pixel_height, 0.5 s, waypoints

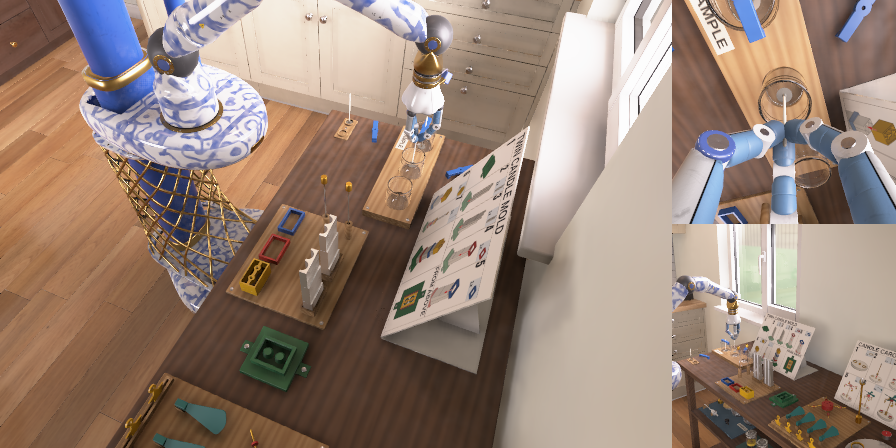R 190 710 838, 0 100 0, 32 0 -95, 0, tips 0 -7 146, 7 4 146, -6 3 146. Base. Camera 849, 0 78 63, 100 0 0

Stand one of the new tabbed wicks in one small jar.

R414144110500500500500t500508496i489494493m510495493 B500500500
